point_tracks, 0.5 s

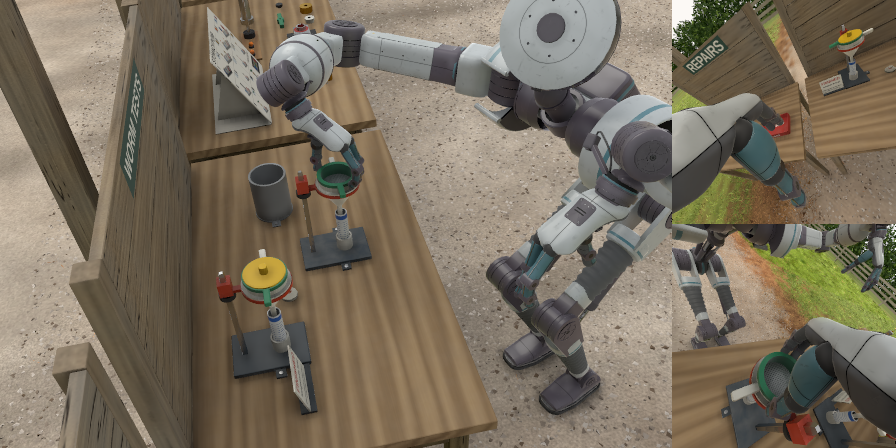R 1 -125 1600, 9 73 67, 81 34 -47, 89, tips 21 1 154, 33 110 155, 9 111 155. L 376 87 1133, 10 74 66, 87 -38 30, 119, tips 21 14 152, 30 -130 154, 6 -130 154. Base. Camera 1219, -10 -74 -66
0: (331.0, 129.3, 1.519)
1: (317.5, 164.0, 1.626)
2: (354.4, 177.7, 1.574)
3: (0.021, 0.001, 0.154)
4: (0.033, 0.110, 0.155)
5: (0.009, 0.111, 0.155)
10: (565.3, 221.8, 1.054)
11: (587.4, 258.0, 1.154)
12: (524.0, 291.3, 1.113)
13: (0.021, 0.014, 0.152)
14: (0.030, -0.130, 0.154)
15: (0.006, -0.130, 0.154)
base: (0.000, 0.000, 0.000)

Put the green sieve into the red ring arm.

0: (331.0, 129.5, 1.519)
1: (315.7, 163.6, 1.629)
2: (356.1, 178.6, 1.572)
3: (0.021, -0.006, 0.154)
4: (0.034, 0.117, 0.155)
5: (0.009, 0.118, 0.155)
10: (565.1, 221.8, 1.054)
11: (587.3, 258.1, 1.154)
12: (523.8, 291.4, 1.113)
